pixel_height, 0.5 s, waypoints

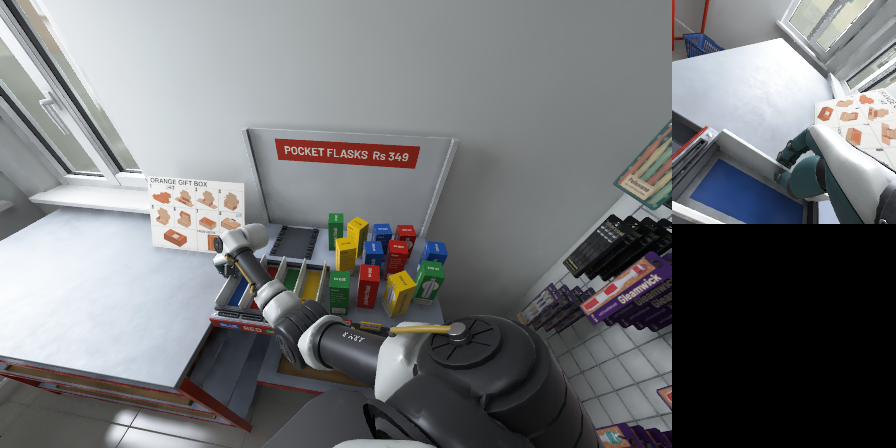R -351 628 466, -6 100 3, -98 -7 18, 0, tips 15 39 124, 23 52 125, 7 53 125, -10 43 56, -21 42 51. Base. Head -40 40. Camera 674, 0 65 76, 100 0 0

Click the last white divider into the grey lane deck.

R231274047499500501509t500494500i500507500m500506500r500500500 B500500500 E505500
